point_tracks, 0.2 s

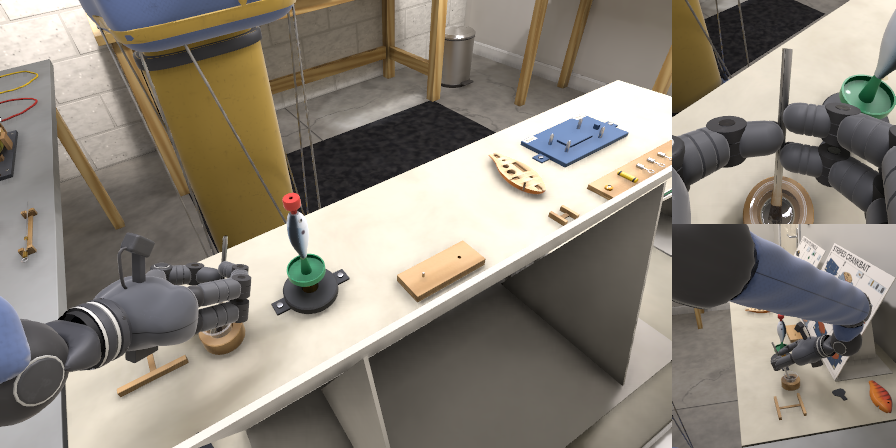R -152 71 548, 36 -15 92, 92 18 -33, 0, tips 0 -12 159, 15 9 160, -15 8 160. Base. Camera 484, -10 -74 -66
0: (154.7, 305.7, 0.437)
1: (217.0, 273.9, 0.551)
2: (229.2, 277.2, 0.544)
3: (0.000, -0.012, 0.159)
4: (0.015, 0.009, 0.160)
5: (-0.015, 0.008, 0.160)
base: (0.000, 0.000, 0.000)

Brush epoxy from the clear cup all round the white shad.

0: (154.2, 305.2, 0.437)
1: (216.4, 273.8, 0.551)
2: (229.0, 277.2, 0.544)
3: (0.000, -0.007, 0.158)
4: (0.015, 0.000, 0.153)
5: (-0.015, -0.002, 0.152)
